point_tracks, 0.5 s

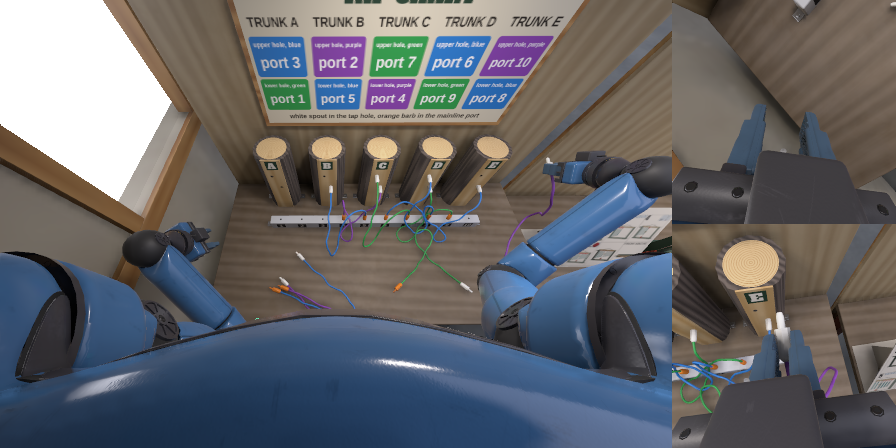R 601 -153 622, 10 -31 95, 99 -5 -13, 14. L -381 45 677, -1 -2 100, 53 85 2, 36. Base. Head 0 62. Camera 1738, 0 -47 -88
0: (595.2, 171.4, 0.509)
1: (545.4, 168.1, 0.624)
2: (559.2, 167.1, 0.620)
10: (181.3, 242.1, 0.557)
11: (213.2, 245.9, 0.677)
12: (203.1, 230.0, 0.676)
base: (0.000, 0.000, 0.000)
head: (0.000, 1.081)

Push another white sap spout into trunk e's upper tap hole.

0: (540.6, 169.2, 0.612)
1: (512.3, 175.7, 0.731)
2: (519.4, 174.7, 0.726)
10: (181.3, 242.2, 0.556)
11: (213.2, 246.0, 0.677)
12: (203.1, 230.1, 0.676)
